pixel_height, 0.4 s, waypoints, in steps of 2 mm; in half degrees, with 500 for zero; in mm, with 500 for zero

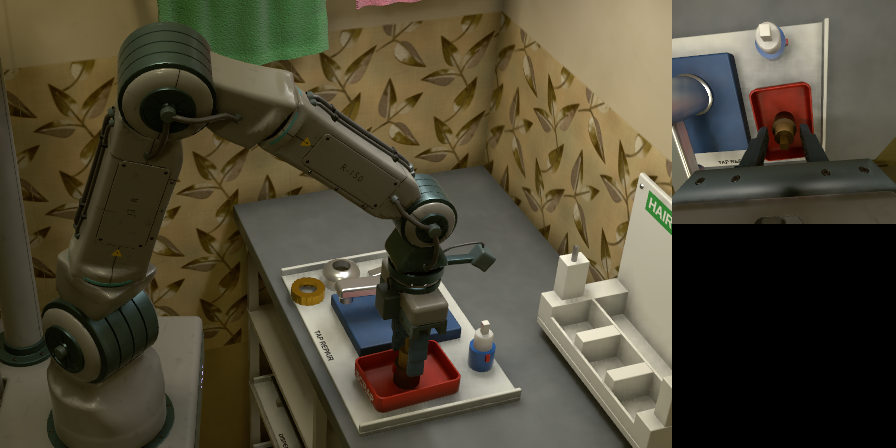R 121 953 1102, -1 100 0, 32 1 -95, 43. Camera 1853, 2 56 83, 100 -3 0

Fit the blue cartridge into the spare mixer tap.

R416312483500455500500
